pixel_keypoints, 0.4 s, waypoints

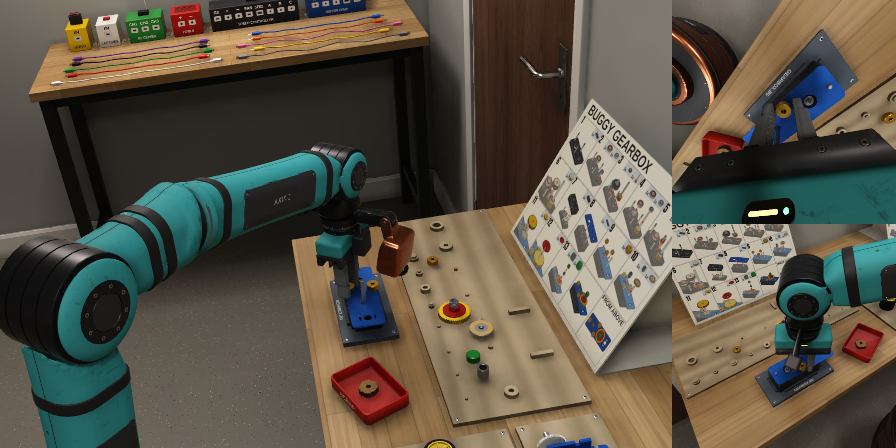R 21 106 1465, 10 85 52, 43 -51 74, 26. Camera 928, -10 -84 -53

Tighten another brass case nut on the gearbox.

R505502499519599500505581500
